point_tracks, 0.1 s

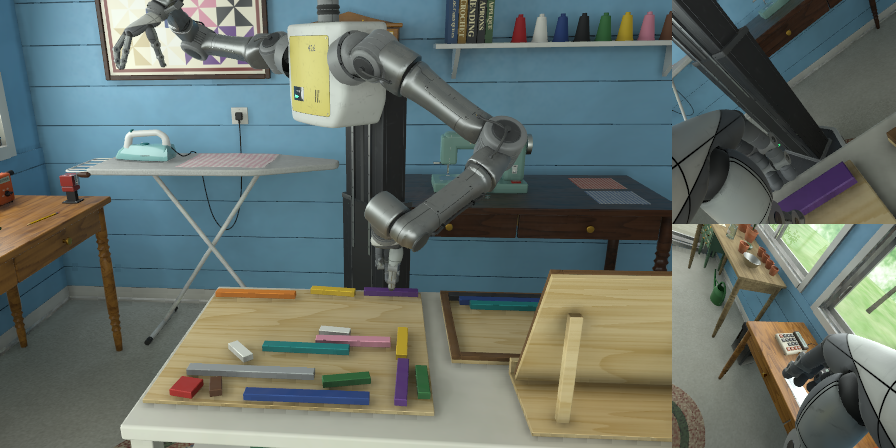R -570 -473 1652, 1 95 32, -84 18 -51, 104, tips 9 -10 133, 25 112 135, 7 113 135, -11 113 131. L 136 138 1361, 2 95 31, -8 31 -95, 29, tips 15 -28 134, 26 -73 136, 6 -73 135, -11 -44 72. Base. Camera 604, -2 -95 -31
0: (136.8, 19.6, 1.614)
1: (162.8, 62.0, 1.683)
2: (120.2, 63.5, 1.620)
3: (0.009, -0.010, 0.133)
4: (0.025, 0.112, 0.135)
5: (0.007, 0.113, 0.135)
6: (-0.011, 0.113, 0.131)
10: (391.6, 233.1, 1.324)
11: (391.2, 283.9, 1.338)
12: (390.9, 275.8, 1.384)
13: (0.015, -0.028, 0.134)
14: (0.026, -0.073, 0.136)
15: (0.006, -0.073, 0.135)
16: (-0.011, -0.044, 0.072)
base: (0.000, 0.000, 0.000)

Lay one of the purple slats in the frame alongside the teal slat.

0: (136.9, 19.5, 1.614)
1: (162.9, 62.0, 1.683)
2: (120.3, 63.5, 1.620)
10: (390.8, 233.1, 1.325)
11: (390.4, 283.7, 1.339)
12: (390.2, 275.7, 1.385)
13: (0.014, -0.028, 0.134)
15: (0.007, -0.073, 0.135)
16: (-0.011, -0.044, 0.071)
